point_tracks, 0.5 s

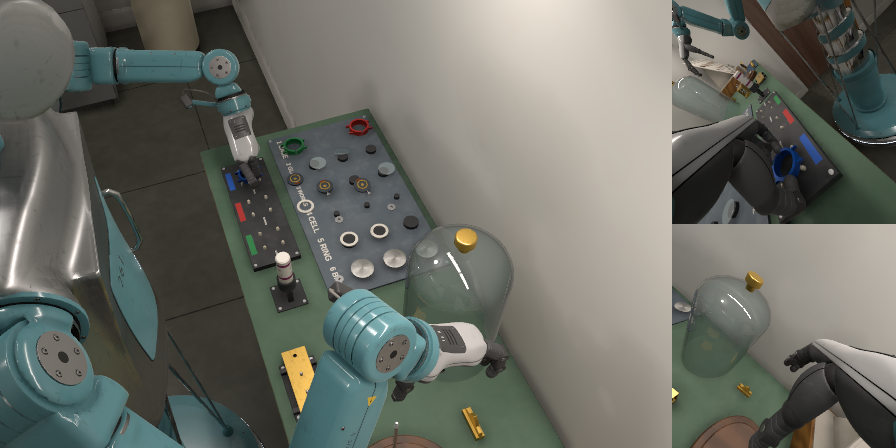R 132 187 792, 4 63 77, 94 -28 18, 96, tips 15 -12 123, 21 106 124, 4 106 125. L -173 -97 1310, 11 61 79, -35 -72 60, 23, tips 17 -21 106, 16 -73 108, 6 -45 66. Base. Camera 955, -4 -63 -77
0: (453.6, 326.7, 0.699)
1: (399.2, 392.0, 0.782)
2: (486.0, 361.6, 0.803)
3: (0.015, -0.012, 0.123)
4: (0.021, 0.106, 0.124)
5: (0.004, 0.106, 0.125)
10: (235.9, 132.3, 1.216)
11: (246.6, 168.0, 1.323)
12: (252.4, 182.3, 1.297)
13: (0.017, -0.021, 0.106)
14: (0.016, -0.073, 0.108)
15: (0.006, -0.045, 0.066)
base: (0.000, 0.000, 0.000)

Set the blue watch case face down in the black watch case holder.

0: (453.7, 326.6, 0.699)
1: (399.3, 391.9, 0.782)
2: (486.1, 361.5, 0.803)
10: (236.1, 133.1, 1.217)
11: (246.5, 168.1, 1.325)
12: (252.7, 183.5, 1.297)
13: (0.016, -0.018, 0.107)
14: (0.016, -0.076, 0.108)
15: (0.006, -0.045, 0.065)
